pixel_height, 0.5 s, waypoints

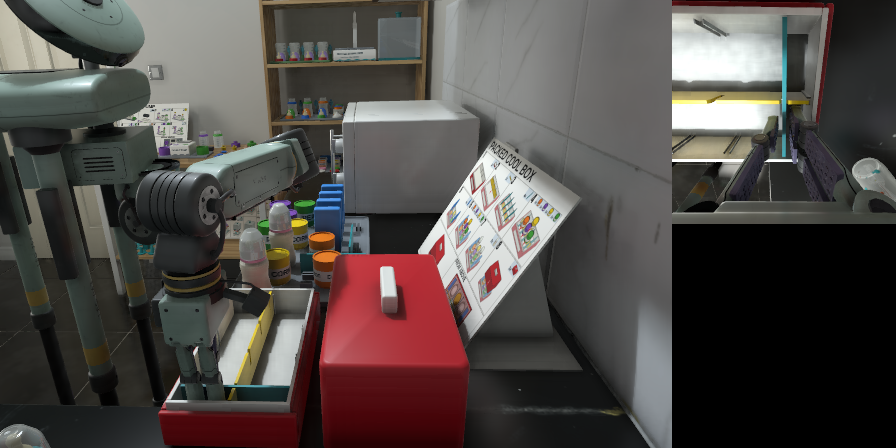R -171 396 476, 0 100 -1, -5 -1 -100, 14. Base. Camera 451, -1 35 94, 100 3 0

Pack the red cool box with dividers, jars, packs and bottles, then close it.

R209355096500499500500 B500500500
